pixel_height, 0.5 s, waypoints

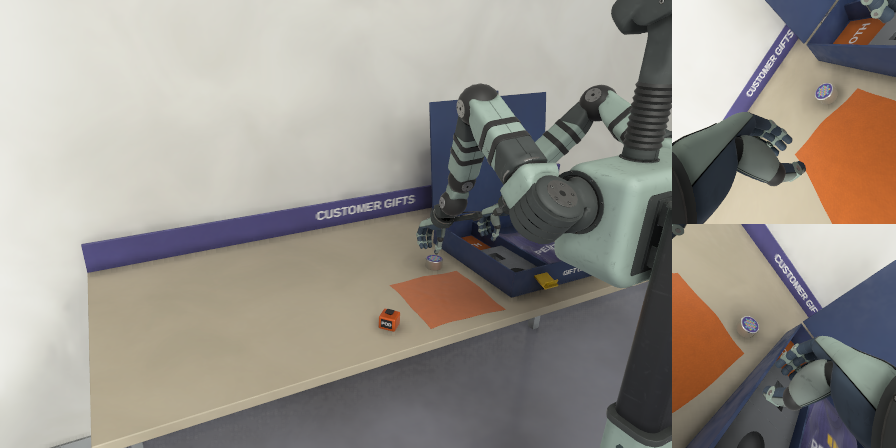R 464 653 1420, -1 100 -1, -45 0 89, 28, tips 12 19 104, 18 60 105, 3 59 105, -11 60 102. L 276 650 1326, 0 100 0, 38 0 -93, 28, tips 13 -19 104, 18 -60 105, 4 -60 105, -11 -60 102. Base. Camera 813, 0 40 92, 100 1 0

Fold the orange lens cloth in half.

R488234160500500500500t500500500i500500500m500500500r500500500 L432246164500500500500t500500500i500500500m500500500 B491575480
